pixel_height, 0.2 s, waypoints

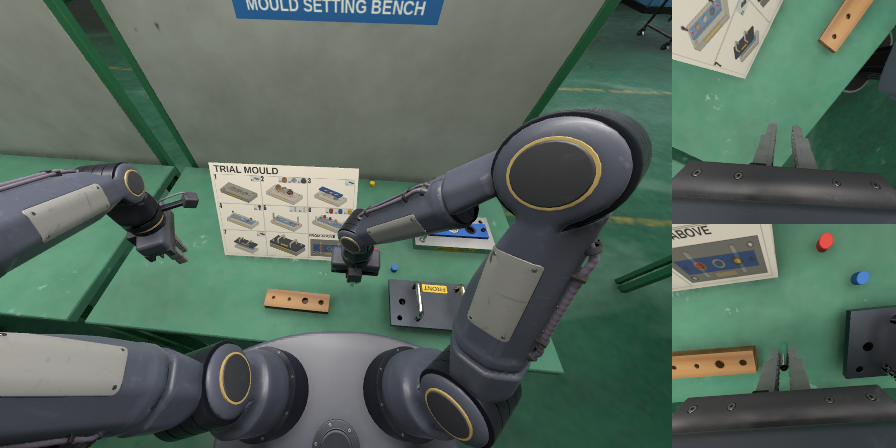R 46 625 268, 0 100 -1, 100 0 -9, 11. L -359 510 279, 0 100 0, 38 0 -92, 18. Base. Head 0 54. Camera 731, 0 81 58, 100 0 0

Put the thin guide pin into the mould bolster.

R374266115501499500489 L180253221500500500500 B500500500 E499499
